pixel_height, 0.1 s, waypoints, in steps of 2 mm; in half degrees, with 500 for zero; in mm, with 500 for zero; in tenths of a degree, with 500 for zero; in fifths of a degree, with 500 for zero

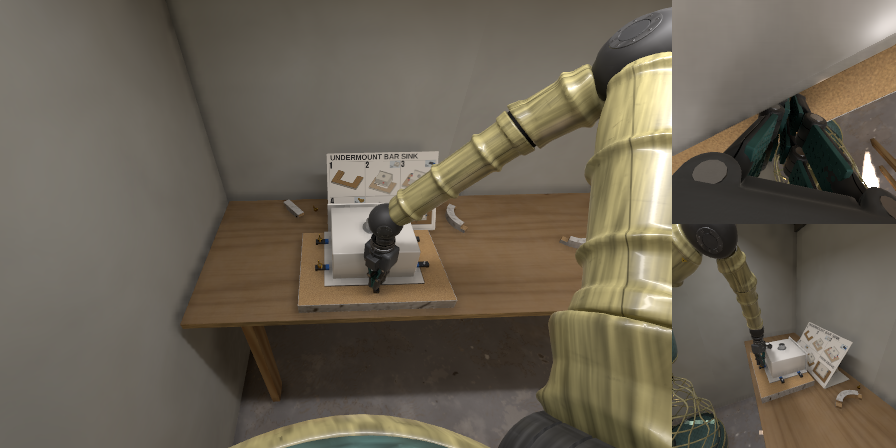R 122 687 530, 0 100 0, 73 0 -68, 3. Base. Head -19 41. Camera 1609, 0 66 75, 100 0 0

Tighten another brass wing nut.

R376279461500574500497 B500500500 E502503
